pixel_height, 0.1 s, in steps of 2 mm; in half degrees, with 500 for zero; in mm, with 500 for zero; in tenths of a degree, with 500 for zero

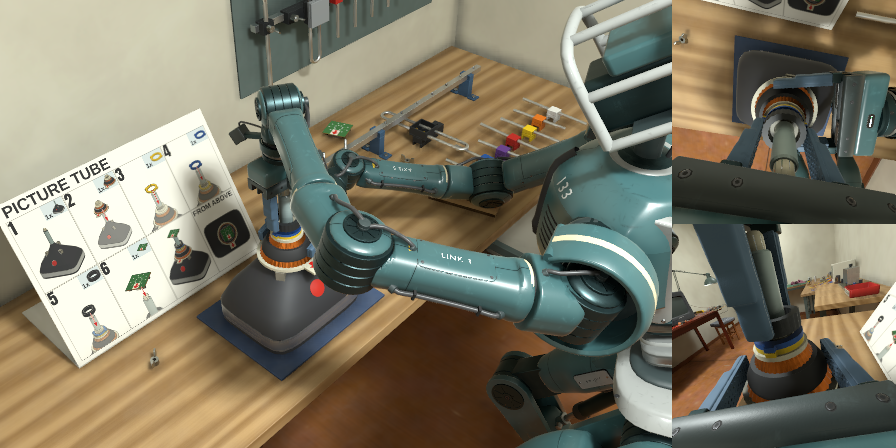R -90 839 991, -47 8 -88, -88 -1 47, 85. L -90 785 990, 0 100 -1, 71 1 70, 49. Base. Camera 1759, -1 63 78, 100 1 0

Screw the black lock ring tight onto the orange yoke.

R287241458501500499497 L285215487499554500490 B500500500
